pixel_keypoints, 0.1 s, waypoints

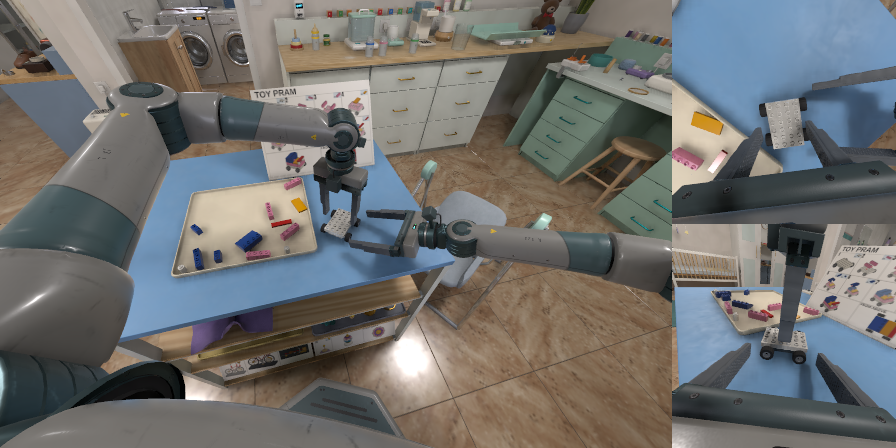R 78 12 690, -84 -9 54, 45 -67 59, 118. L 11 -28 692, 0 65 76, 89 35 -30, 78. Base. Head 12 49. Camera 1367, 0 -66 -75

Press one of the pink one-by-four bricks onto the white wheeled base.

R557511523509529523527482520 L488437491498491501481481484 B500499499 E497500
